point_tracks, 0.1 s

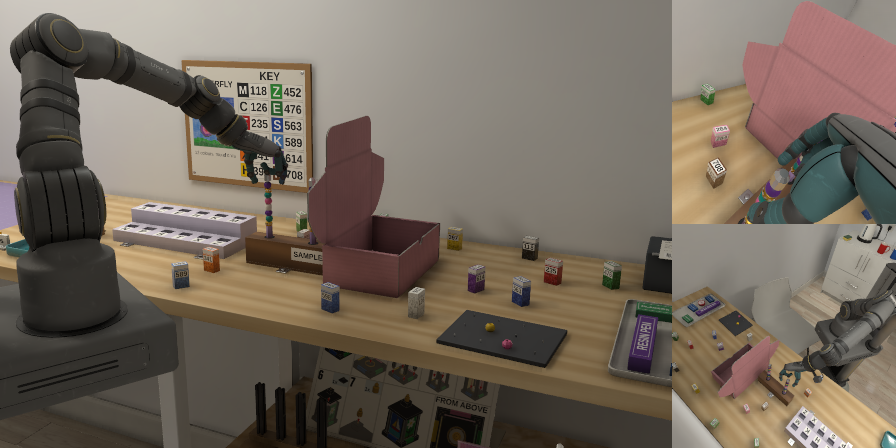R -133 -90 1462, 8 79 61, 99 3 -16, 28, tips 13 10 105, 12 65 105, 5 36 62. Base. Camera 498, -1 -96 -28
0: (259.7, 125.4, 1.389)
1: (256.3, 177.6, 1.466)
2: (279.8, 178.1, 1.458)
3: (0.013, 0.010, 0.105)
4: (0.012, 0.065, 0.105)
5: (0.005, 0.036, 0.062)
base: (0.000, 0.000, 0.000)

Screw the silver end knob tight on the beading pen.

0: (263.0, 117.4, 1.407)
1: (259.0, 175.3, 1.461)
2: (275.9, 175.4, 1.458)
3: (0.013, 0.020, 0.105)
4: (0.013, 0.057, 0.105)
5: (0.005, 0.036, 0.063)
